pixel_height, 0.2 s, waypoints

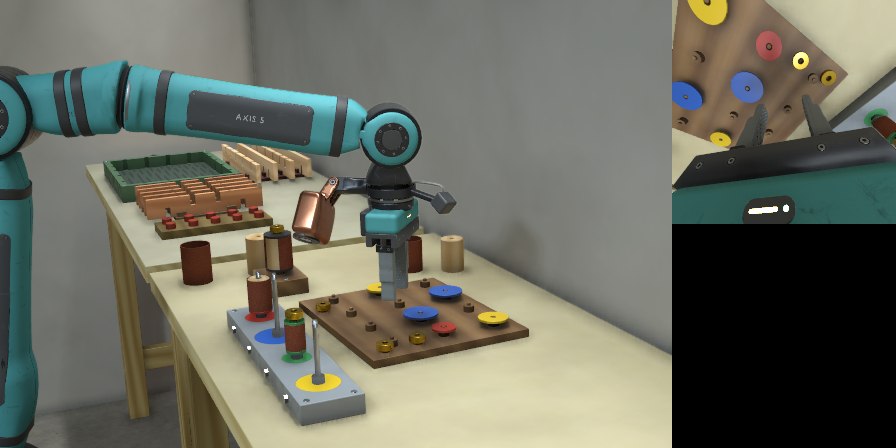R 64 432 1357, 0 100 0, -35 0 -94, 49. Camera 517, -1 24 97, 100 5 0

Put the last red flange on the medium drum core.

R431300066500500499500
